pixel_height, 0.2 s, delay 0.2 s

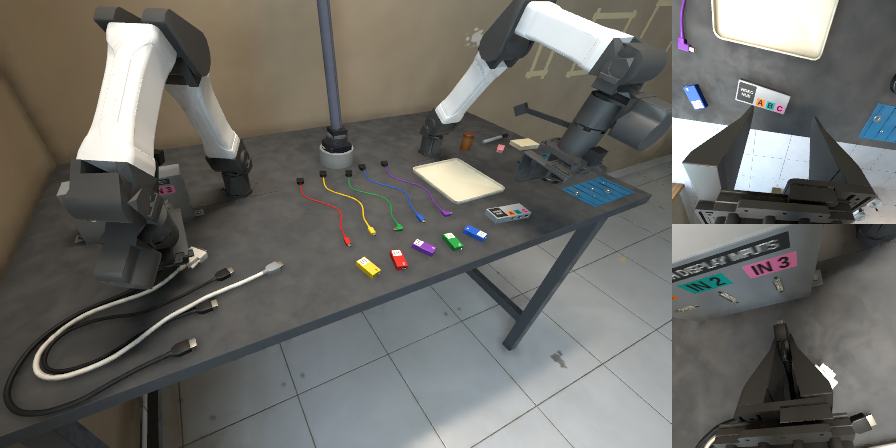R -317 389 471, -27 81 52, 91 4 41, 14. L 446 336 619, -5 99 12, 91 0 42, 75. Camera 437, 2 62 78, 100 -3 0

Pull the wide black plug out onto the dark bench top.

R165217057512501500496
